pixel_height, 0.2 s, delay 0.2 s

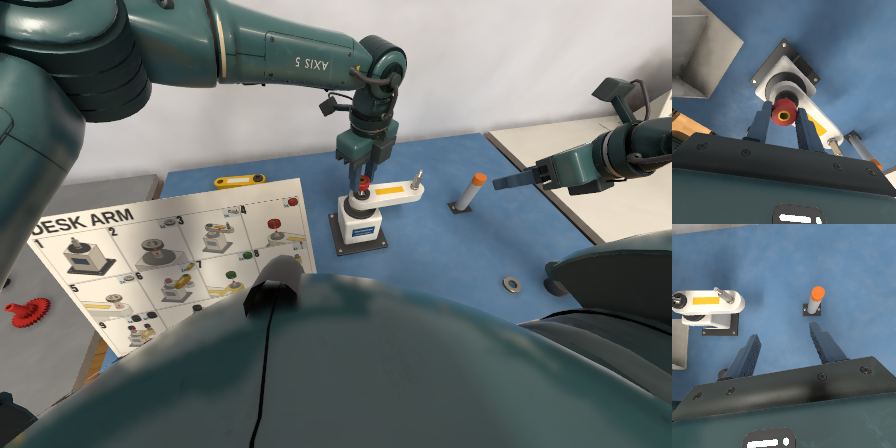R 339 290 315, -22 81 54, 92 -1 39, 69. L 55 333 352, 0 100 1, 74 0 67, 33. Base. Head -12 54. Camera 527, 0 81 58, 100 0 0

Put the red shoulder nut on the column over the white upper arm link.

R516177237 L361182185500500500467
